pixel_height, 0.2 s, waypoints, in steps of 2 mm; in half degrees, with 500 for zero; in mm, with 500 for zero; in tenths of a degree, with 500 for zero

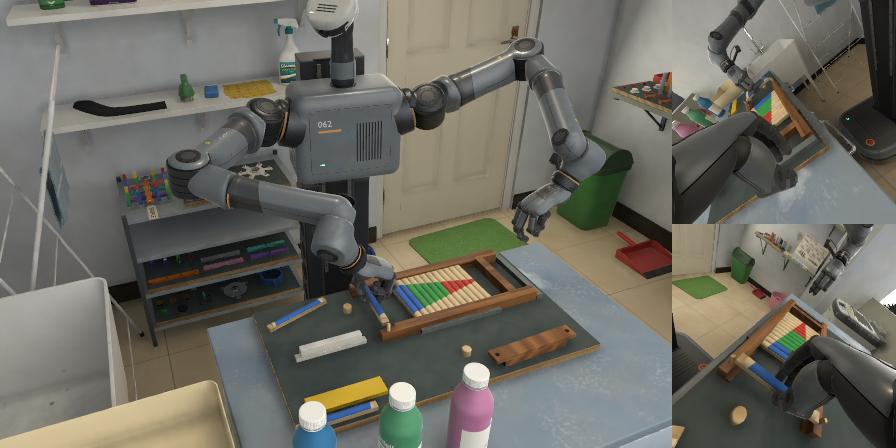R 60 797 1008, -4 100 7, 92 1 38, 12, tips 17 32 123, 25 61 125, 6 61 125, -13 42 57. L 459 761 1199, -1 100 0, 94 1 35, 22, tips 17 -28 123, 25 -66 124, 6 -66 124, -13 -41 66. Base. Camera 1748, -1 52 86, 100 2 0

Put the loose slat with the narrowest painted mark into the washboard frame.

R371299470500499500488t501507498i500496499m500496499r500499500 L528232493500500500499t500500500i500500500m500500500r500500500 B500500500
